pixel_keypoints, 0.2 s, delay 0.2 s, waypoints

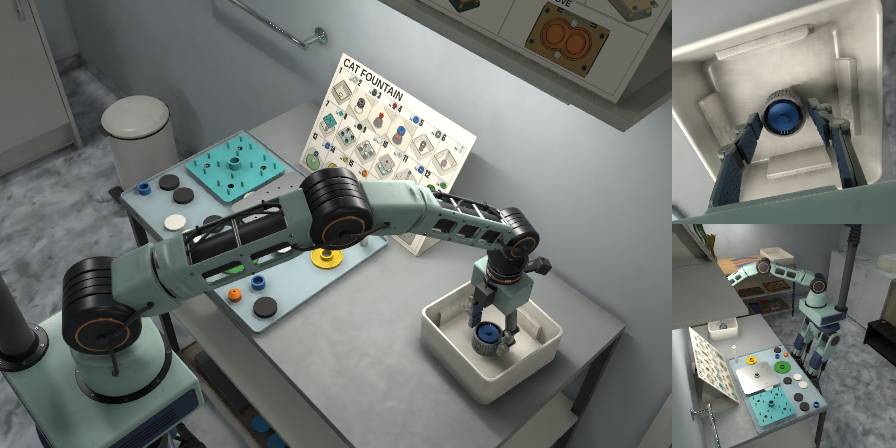R 299 210 1393, 1 69 72, 57 59 -58, 68. Base. Camera 1205, -1 -69 -72

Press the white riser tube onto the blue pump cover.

R654553473630593475661637474 B500500500
